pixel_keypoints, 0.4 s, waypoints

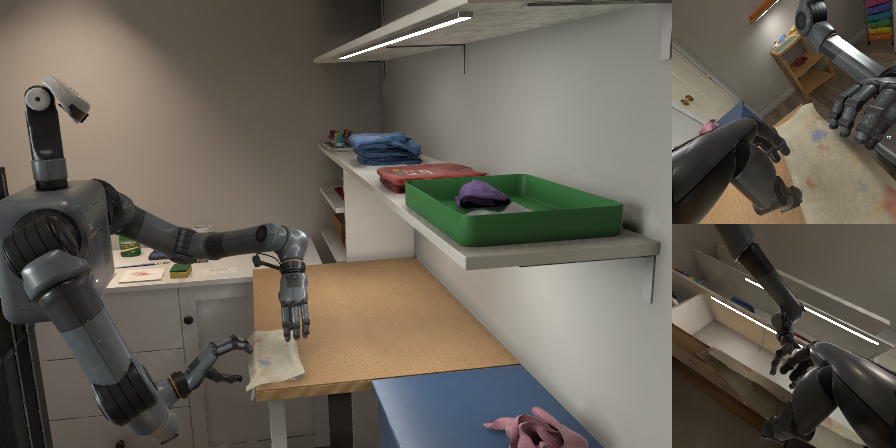R -232 334 1487, 87 19 45, 25 -96 -8, 66, tips 17 6 124, 27 88 125, 6 89 124, -16 89 121. L -110 258 1493, 4 98 21, -14 -20 97, 46, tips 17 -15 124, 26 -78 125, 6 -78 124, -15 -78 121. Base. Camera 1463, -4 -97 -22

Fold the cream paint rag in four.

R358702498402736498410682498t500497500i500503500m500503500r500503500 L451586500453648502455665498t500500500i500500500m500500500r500501500 B500500500
